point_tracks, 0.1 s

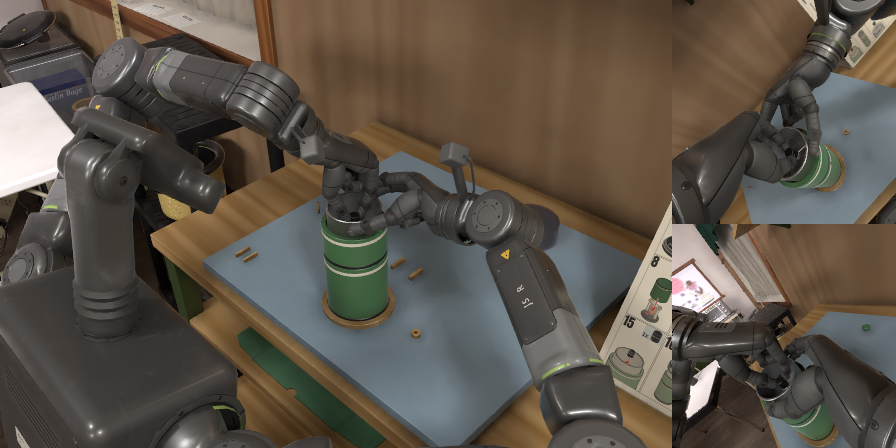R 37 -19 956, -89 26 38, 17 -58 79, 71, tips 15 4 124, 23 90 125, 6 90 125, -10 43 56, -22 42 51. L 24 -17 965, 6 81 59, -90 30 -31, 2, tips 18 -34 124, 16 -57 125, 7 -45 62, -10 -43 56, -22 -42 51. Base. Camera 745, -6 -81 -59
0: (442.5, 185.0, 0.910)
1: (356.7, 228.5, 0.919)
2: (365.6, 191.4, 0.992)
3: (0.015, 0.004, 0.124)
4: (0.023, 0.090, 0.125)
5: (0.006, 0.090, 0.125)
6: (-0.010, 0.043, 0.056)
7: (-0.022, 0.042, 0.051)
10: (347.9, 136.1, 0.895)
11: (345.1, 213.1, 0.962)
12: (358.8, 208.7, 0.969)
13: (0.018, -0.034, 0.124)
14: (0.016, -0.057, 0.125)
15: (0.007, -0.045, 0.062)
16: (-0.010, -0.043, 0.056)
17: (-0.022, -0.042, 0.051)
base: (0.000, 0.000, 0.000)

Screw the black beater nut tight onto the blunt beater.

0: (442.3, 184.9, 0.911)
1: (357.3, 225.2, 0.926)
2: (364.6, 194.3, 0.986)
3: (0.016, 0.030, 0.122)
4: (0.023, 0.078, 0.125)
5: (0.006, 0.079, 0.124)
7: (-0.021, 0.042, 0.051)
10: (348.3, 136.2, 0.895)
11: (345.9, 213.1, 0.962)
12: (358.5, 209.0, 0.969)
13: (0.016, -0.071, 0.104)
14: (0.024, -0.019, 0.101)
15: (0.007, -0.045, 0.063)
16: (-0.010, -0.043, 0.055)
17: (-0.021, -0.042, 0.051)
